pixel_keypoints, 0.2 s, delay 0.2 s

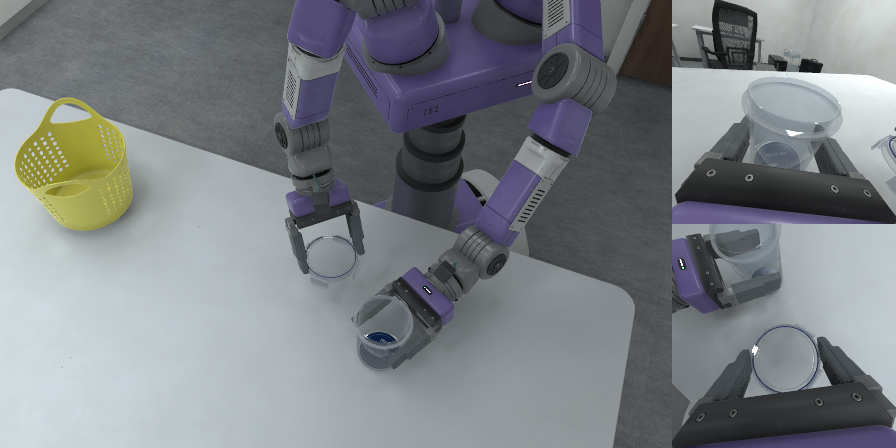R -8 53 1065, 20 90 40, -93 30 -23, 89. L 66 182 994, -77 61 -18, -61 -63 48, 80. Camera 954, 0 -60 -80

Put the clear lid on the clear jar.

R491429406537518414480552410 L596600502523641500559702505
